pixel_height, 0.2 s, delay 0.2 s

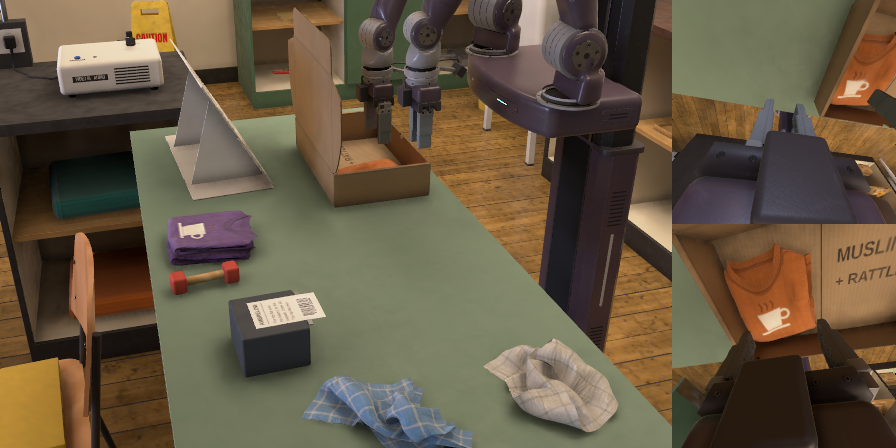R 89 686 1767, 2 100 -1, -26 2 96, 90. L 168 626 1567, 2 100 0, -27 1 96, 29. Base. Camera 815, 0 47 89, 100 1 0

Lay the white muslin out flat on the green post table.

R381128135502500501500 L419138188500500500500 B500500500
